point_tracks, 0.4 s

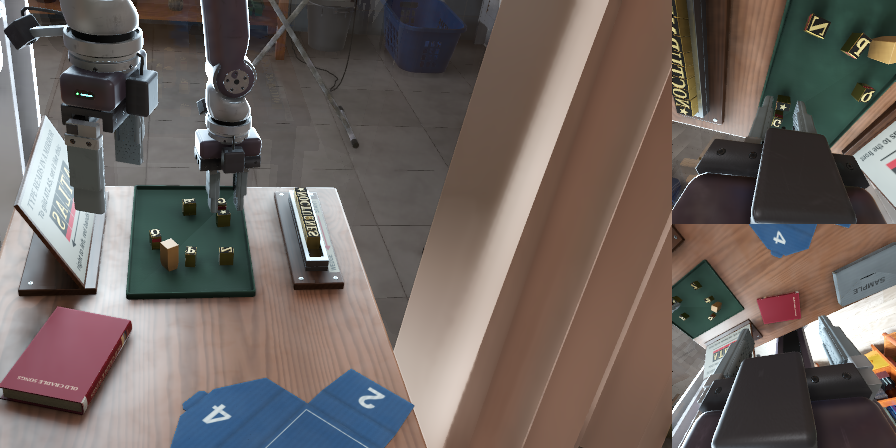R -230 -51 764, -12 83 54, -13 53 -84, 94. L -180 -37 1221, -11 83 54, -94 9 -34, 31. Base. Camera 1485, 12 -83 -54
0: (104.1, 61.9, 0.700)
1: (129.8, 148.9, 0.812)
2: (87.0, 201.5, 0.716)
10: (227.4, 134.4, 1.156)
11: (209.2, 201.8, 1.212)
12: (240.1, 199.2, 1.230)
base: (0.000, 0.000, 0.000)

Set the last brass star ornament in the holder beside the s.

0: (103.9, 62.2, 0.699)
1: (129.8, 149.1, 0.812)
2: (87.1, 201.9, 0.716)
10: (226.2, 134.8, 1.158)
11: (207.9, 202.0, 1.214)
12: (238.9, 199.4, 1.231)
